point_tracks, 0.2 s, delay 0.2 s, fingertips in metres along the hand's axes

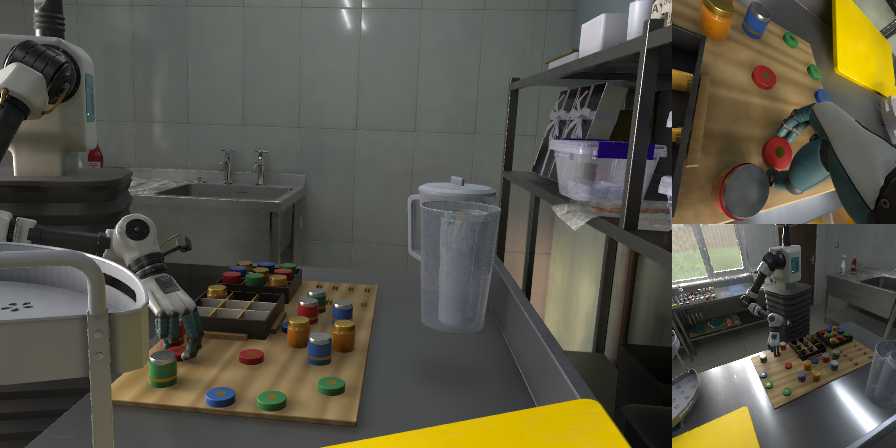R -292 228 1063, -4 98 18, 81 13 -58, 46, tips 15 15 124, 24 77 125, 7 76 125, -10 40 66, -22 39 60. Base. Camera 1253, 3 -98 -18
0: (176.7, 283.7, 1.041)
1: (166.2, 341.8, 1.082)
2: (189.2, 350.9, 1.044)
3 thumb: (0.015, 0.015, 0.124)
4 index: (0.024, 0.077, 0.125)
5 middle: (0.007, 0.076, 0.125)
6 ring: (-0.010, 0.040, 0.066)
7 little: (-0.022, 0.039, 0.060)
base: (0.000, 0.000, 0.000)

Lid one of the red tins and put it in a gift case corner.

0: (176.6, 285.4, 1.042)
1: (169.4, 344.6, 1.077)
2: (185.9, 351.2, 1.049)
3 thumb: (0.015, 0.017, 0.124)
4 index: (0.024, 0.073, 0.125)
5 middle: (0.007, 0.073, 0.126)
7 little: (-0.021, 0.039, 0.060)
